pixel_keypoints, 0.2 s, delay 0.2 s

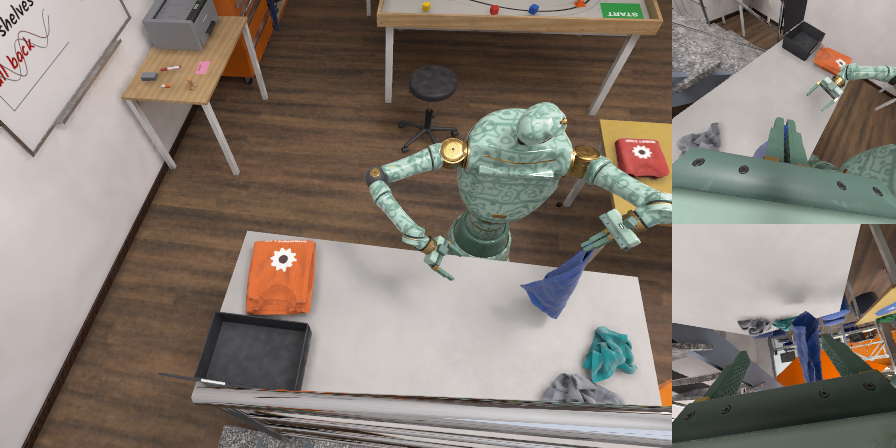R 453 159 1645, 80 57 20, 44 -78 45, 100. L 752 68 1295, -68 53 51, -26 -82 51, 3. Base. Camera 1766, -9 -53 -85

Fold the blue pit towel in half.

R593535503612580502622542502 L791511494745527502749541498 B500500500
